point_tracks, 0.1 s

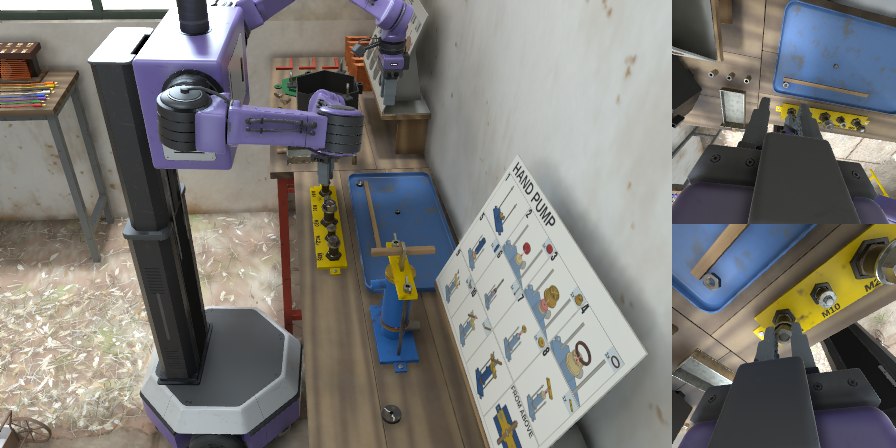R -28 -128 1566, -2 79 62, -37 57 -74, 21. L 135 -334 1498, -2 79 62, 9 61 -78, 36. Base. Camera 931, 2 -79 -62
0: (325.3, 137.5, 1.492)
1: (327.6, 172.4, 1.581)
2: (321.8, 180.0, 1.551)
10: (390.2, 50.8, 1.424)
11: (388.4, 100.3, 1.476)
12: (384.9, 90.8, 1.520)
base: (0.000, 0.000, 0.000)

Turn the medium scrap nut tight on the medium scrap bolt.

0: (325.4, 137.2, 1.492)
1: (328.6, 170.7, 1.586)
2: (320.8, 181.1, 1.545)
10: (390.3, 50.9, 1.424)
11: (388.4, 100.3, 1.476)
12: (385.0, 90.8, 1.520)
